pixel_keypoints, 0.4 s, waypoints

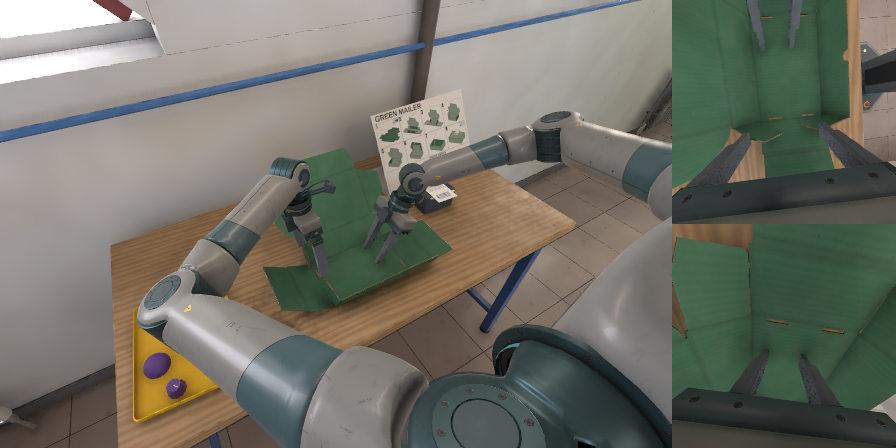R 115 86 973, -36 80 49, 48 60 -64, 56. L -65 85 857, 13 74 66, 50 53 -69, 124. Base. Camera 762, -3 -72 -70

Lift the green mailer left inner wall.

R553501511530533513545561508 L474516479494589489471540480 B500500500
